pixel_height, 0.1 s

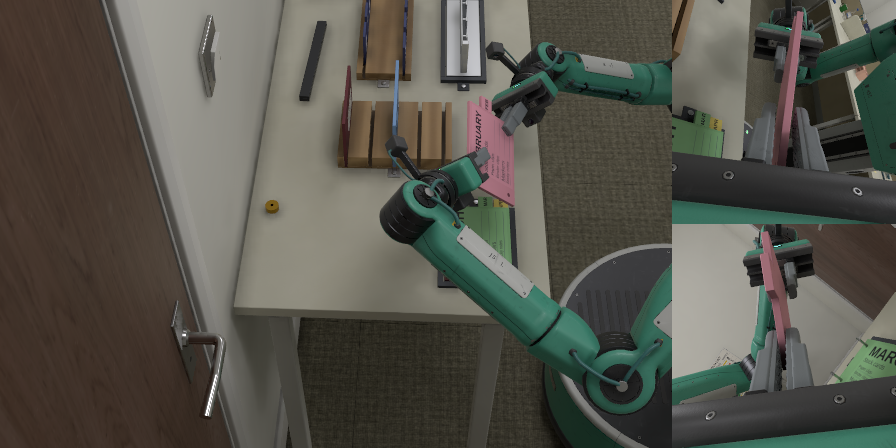R 225 1170 1137, -42 -17 -89, -69 69 20, 5. L 167 1138 1044, 54 32 78, 70 -69 -20, 16. Base. Camera 1345, -4 78 63, 100 5 0

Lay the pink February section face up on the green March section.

R504128175500500500495 L475158206500499500514 B500500500
